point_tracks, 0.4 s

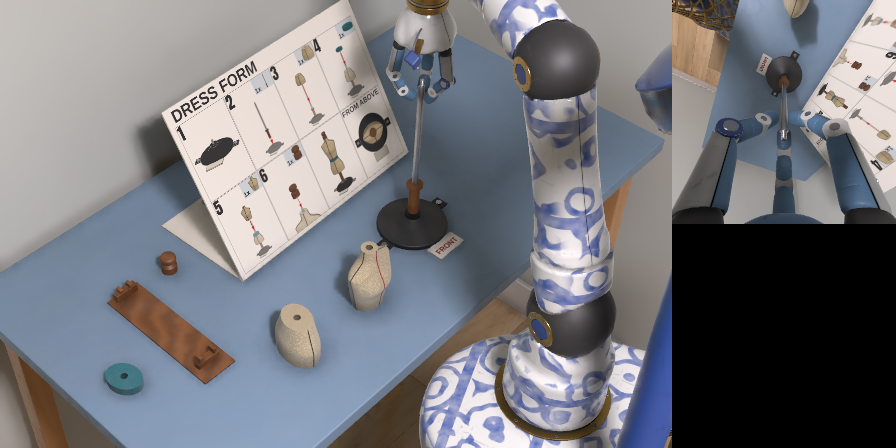R 128 -201 1643, 0 72 70, -71 -49 51, 14, tips 0 -15 147, 13 7 147, -13 7 146. Base. Camera 1288, 0 -72 -70
0: (425.2, 20.8, 1.560)
1: (429.0, 93.6, 1.635)
2: (412.0, 83.8, 1.652)
3: (0.000, -0.015, 0.147)
4: (0.013, 0.007, 0.147)
5: (-0.013, 0.007, 0.146)
base: (0.000, 0.000, 0.000)

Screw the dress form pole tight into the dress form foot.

0: (424.5, 21.1, 1.561)
1: (431.3, 88.0, 1.646)
2: (408.9, 89.8, 1.643)
5: (-0.012, 0.008, 0.146)
